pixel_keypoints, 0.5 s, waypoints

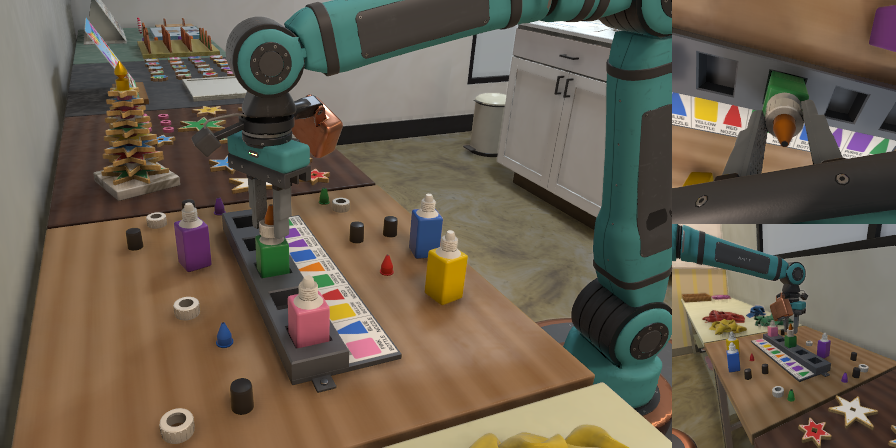R -90 -1 787, -2 89 45, -74 -31 59, 33. Base. Camera 454, 2 -90 -44

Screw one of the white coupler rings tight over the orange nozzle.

R431373501440507500428490501 B500500500
